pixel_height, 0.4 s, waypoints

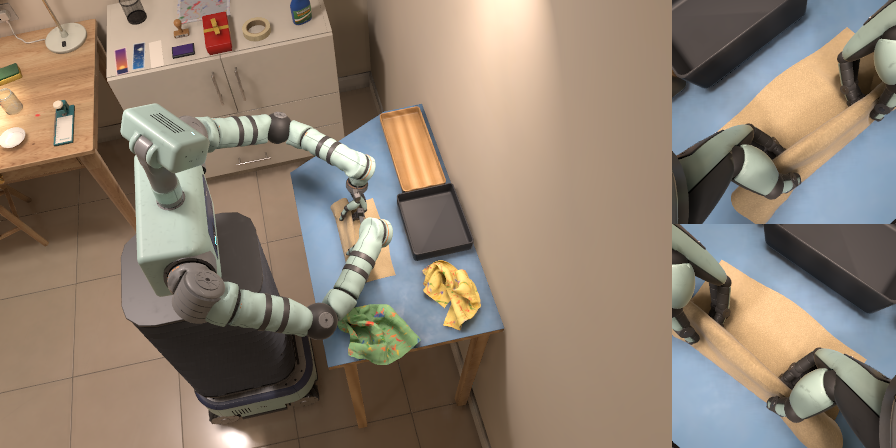R -92 1589 869, -77 63 9, 63 76 11, 6, tips 13 29 104, 18 47 106, 4 48 105. L -112 1589 992, -70 63 -33, -64 -76 -11, 8, tips 13 -29 104, 18 -49 105, 3 -49 105. Base. Camera 1616, -7 85 52, 100 9 0

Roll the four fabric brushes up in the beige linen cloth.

R351253028501500493524t500489500i500513500m500515500 L344218028501500494522t500510500i500488500m500488500 B500500500
